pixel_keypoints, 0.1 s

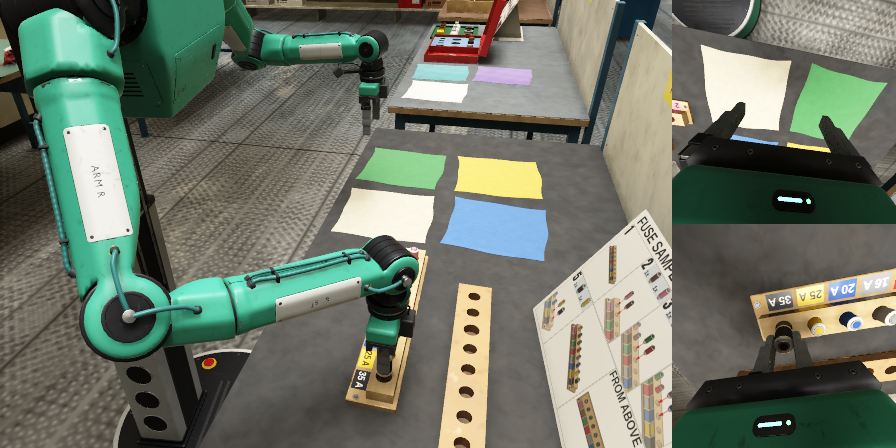R 86 236 885, 3 84 54, 26 -53 81, 25. L 100 -284 1430, 3 84 54, 27 -52 81, 110. Base. Camera 1555, -3 -84 -54

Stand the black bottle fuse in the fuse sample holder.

R550628504546717506551692501 L535285500
